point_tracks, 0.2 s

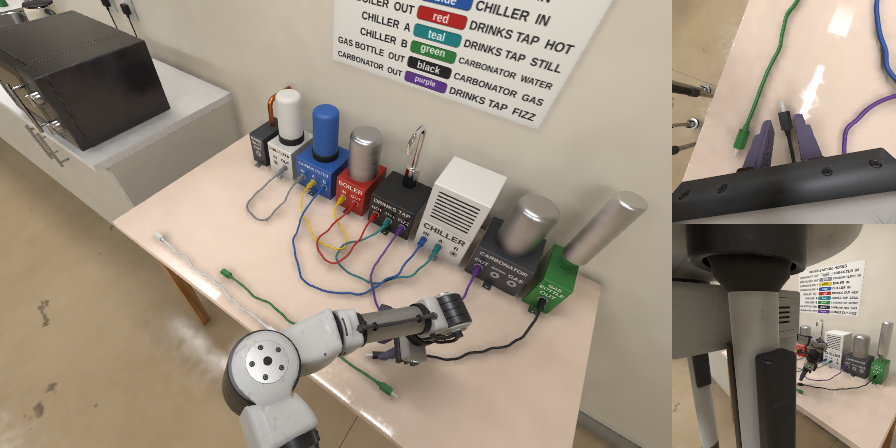R 113 293 770, -45 56 70, 3 -77 64, 28. Base. Camera 829, 3 -65 -76
0: (414.2, 330.5, 0.686)
1: (383.4, 357.7, 0.755)
2: (382.2, 337.3, 0.785)
base: (0.000, 0.000, 0.000)

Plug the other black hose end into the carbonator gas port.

0: (410.8, 334.9, 0.704)
1: (381.0, 360.9, 0.773)
2: (380.1, 340.8, 0.804)
